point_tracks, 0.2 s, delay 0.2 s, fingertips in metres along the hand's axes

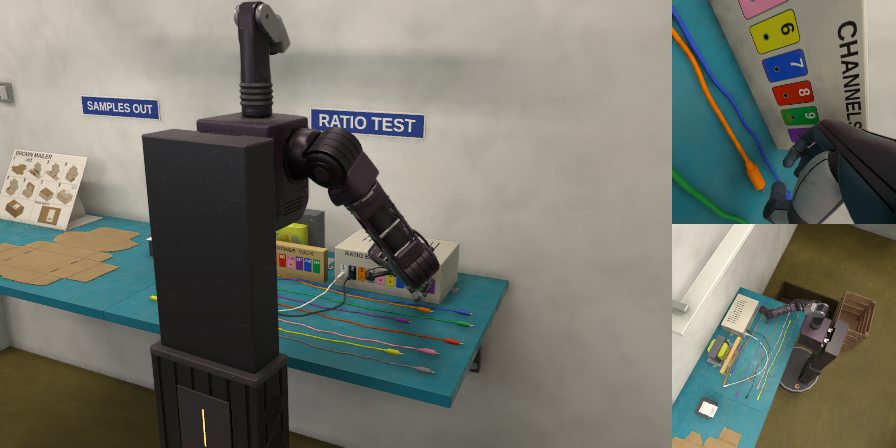R 242 207 1648, 47 88 0, 49 -26 83, 10, tips 15 24 90, 15 55 91, 6 37 62, -8 34 55, -18 33 50. Base. Camera 724, 0 -95 -30
0: (402.8, 259.7, 1.649)
1: (421.5, 300.3, 1.636)
2: (425.4, 296.4, 1.661)
3 thumb: (0.015, 0.024, 0.090)
4 index: (0.015, 0.055, 0.091)
5 middle: (0.006, 0.037, 0.062)
6 ring: (-0.008, 0.034, 0.055)
7 little: (-0.018, 0.033, 0.050)
base: (0.000, 0.000, 0.000)

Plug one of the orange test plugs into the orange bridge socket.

0: (402.6, 265.3, 1.652)
1: (421.2, 305.9, 1.639)
2: (425.2, 301.9, 1.664)
3 thumb: (0.014, 0.024, 0.090)
4 index: (0.014, 0.056, 0.091)
